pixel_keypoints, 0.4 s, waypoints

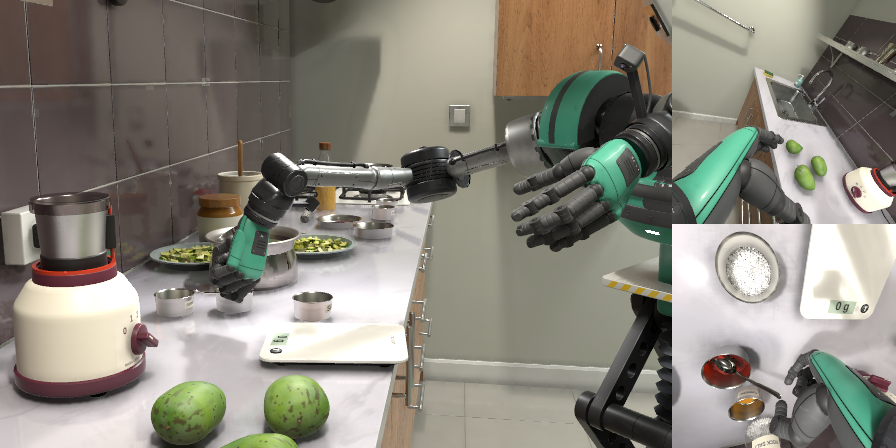R -206 92 1306, -79 38 49, 21 90 -37, 13, tips 17 27 106, 17 67 108, 7 43 74, -9 40 66, -21 39 60. L 217 -25 882, -86 38 34, 21 -33 92, 96, tips 15 12 123, 21 -106 124, 4 -106 125, -13 -107 122, -28 -104 102. Camera 1318, 0 -98 -19

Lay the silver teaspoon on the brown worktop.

R433543498379562499382593498t500500500i500500500m500500499r500500500l500500500 L787402500
